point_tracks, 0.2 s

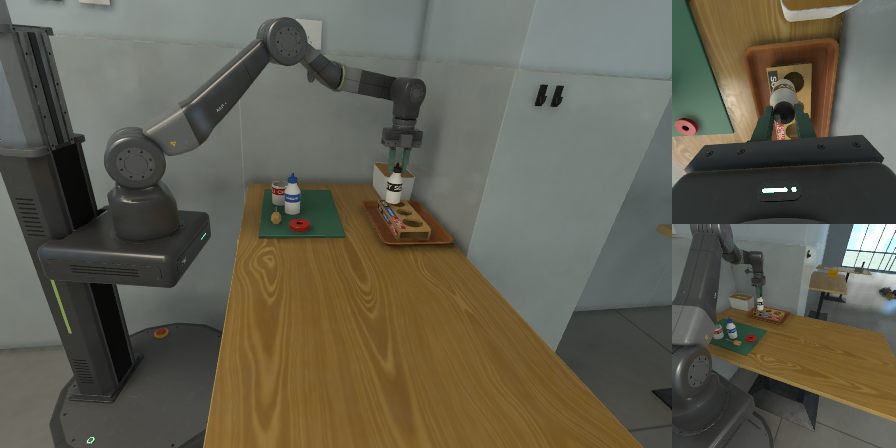R 188 -168 1085, -7 90 43, 99 -1 17, 29. Base. Camera 469, 6 -90 -44
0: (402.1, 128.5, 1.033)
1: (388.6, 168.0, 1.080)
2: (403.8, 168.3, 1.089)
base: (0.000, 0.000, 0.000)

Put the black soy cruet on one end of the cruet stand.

0: (407.7, 127.9, 1.043)
1: (398.7, 167.1, 1.094)
2: (404.9, 167.2, 1.097)
